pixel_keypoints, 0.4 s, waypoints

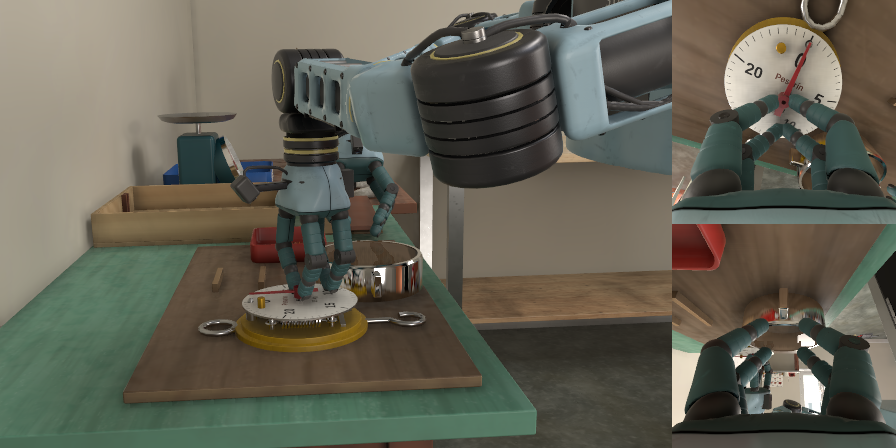R 34 -2 1015, 7 90 -44, 100 -4 9, 30, tips 19 -23 131, 19 23 131, -19 23 131, -19 -23 131. L -24 64 804, 2 98 20, -48 -17 86, 6, tips 19 11 130, 19 -12 130, -19 -6 130, -19 3 130. Base. Camera 290, -2 -98 -21

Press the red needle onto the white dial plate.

Rt500500500i500500500m500499500r500500500 L473437500474591499482597505t500478488i499535475m500533475r500466473 B500500500
